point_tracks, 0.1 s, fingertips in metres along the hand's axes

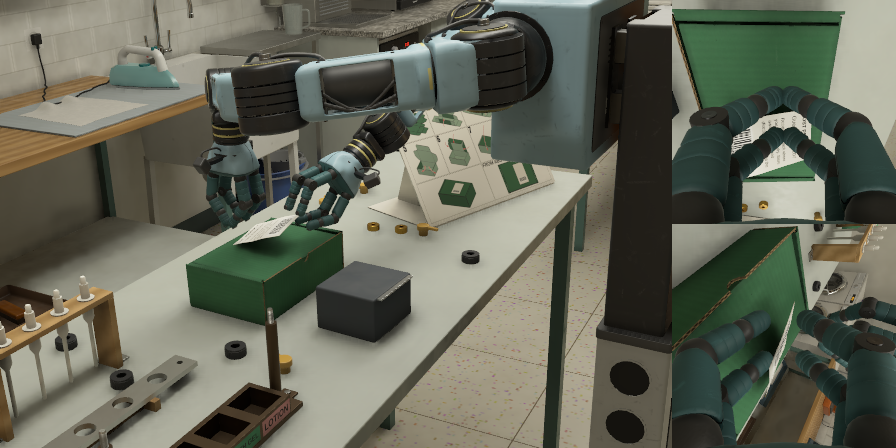R -59 -18 1498, -68 69 -26, -46 -67 -58, 18, tips 19 -17 131, 19 17 131, -19 17 131, -19 -17 131. L -170 -14 1467, 1 93 37, -85 -18 49, 0, tips 19 6 131, 19 -7 131, -19 -6 131, -19 6 130. Base. Camera 662, -4 -93 -36
0: (347.6, 166.2, 1.528)
1: (306.4, 220.1, 1.509)
2: (295.7, 205.1, 1.486)
3 thumb: (0.019, -0.017, 0.131)
4 index: (0.019, 0.017, 0.131)
5 middle: (-0.019, 0.017, 0.131)
6 ring: (-0.019, -0.017, 0.131)
10: (230.9, 147.3, 1.422)
11: (230.4, 213.9, 1.472)
12: (239.8, 216.0, 1.462)
13 thumb: (0.019, 0.006, 0.131)
14 index: (0.019, -0.007, 0.131)
15 middle: (-0.019, -0.006, 0.131)
16 ring: (-0.019, 0.006, 0.130)
base: (0.000, 0.000, 0.000)

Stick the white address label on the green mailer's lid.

0: (351.2, 175.9, 1.536)
1: (310.3, 229.5, 1.517)
2: (299.7, 214.9, 1.494)
3 thumb: (0.019, -0.018, 0.131)
5 middle: (-0.019, 0.018, 0.132)
10: (251.7, 155.5, 1.475)
11: (250.6, 219.5, 1.524)
12: (259.8, 221.6, 1.515)
13 thumb: (0.019, 0.003, 0.130)
14 index: (0.019, -0.003, 0.129)
15 middle: (-0.019, -0.002, 0.129)
16 ring: (-0.019, 0.002, 0.129)
